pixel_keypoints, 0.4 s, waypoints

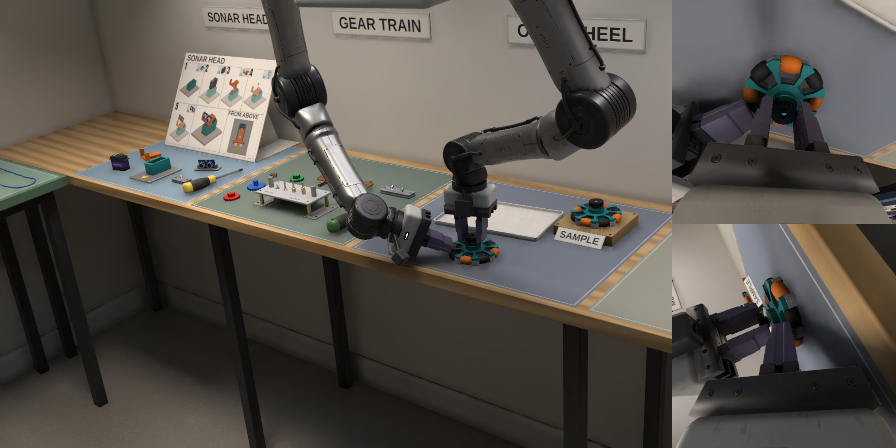R 226 41 1744, 94 32 8, -33 86 40, 0. L 278 20 1733, 11 91 39, 88 9 -46, 29. Base. Camera 1600, -11 -91 -39

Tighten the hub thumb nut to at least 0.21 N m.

R554502501610523500605538502 L631431501642517497627509504 B500500500
